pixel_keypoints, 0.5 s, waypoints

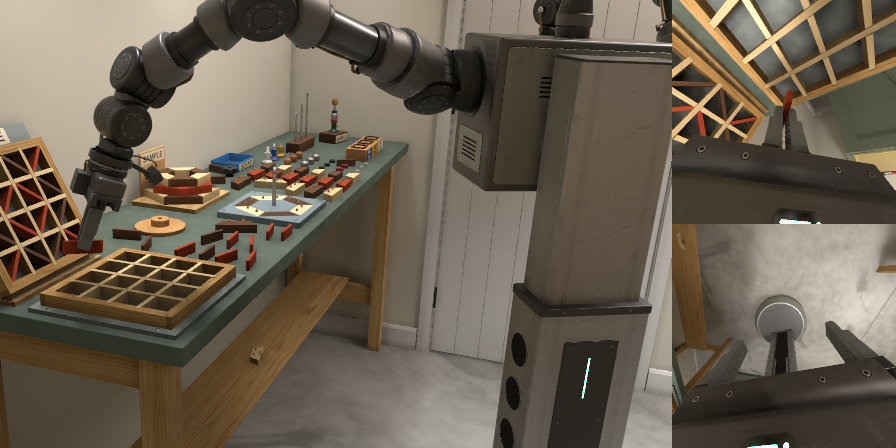R 489 -289 1643, -5 95 30, 98 -1 18, 110. L -415 28 1143, -35 93 13, 47 29 -83, 6. Base. Camera 505, 5 -95 -30

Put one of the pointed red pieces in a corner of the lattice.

R711240501 L261470506241574507238567503 B500500501
